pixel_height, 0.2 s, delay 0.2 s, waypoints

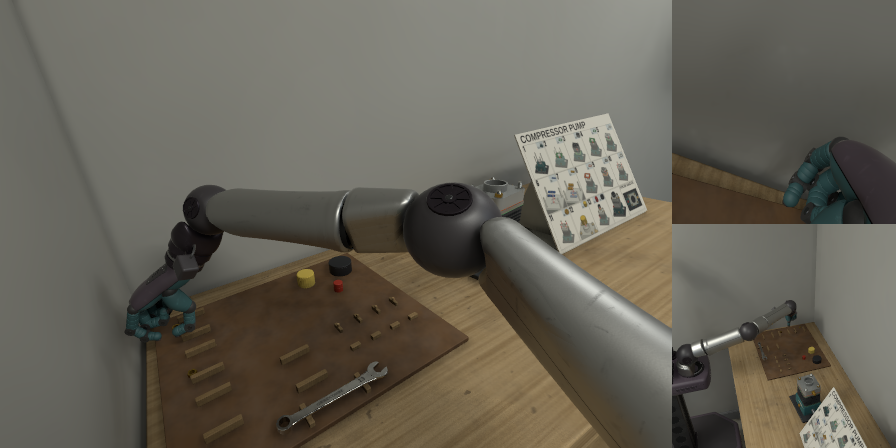R -313 368 427, 0 100 0, -97 0 -22, 8, tips 18 31 107, 18 63 108, 7 44 71, -10 41 63, -21 39 58. Base. Camera 417, -3 40 92, 100 9 0

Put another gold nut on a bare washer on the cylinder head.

R184332069500477500505t500497501i499504500m500500503r500500501l500500501 B500500500
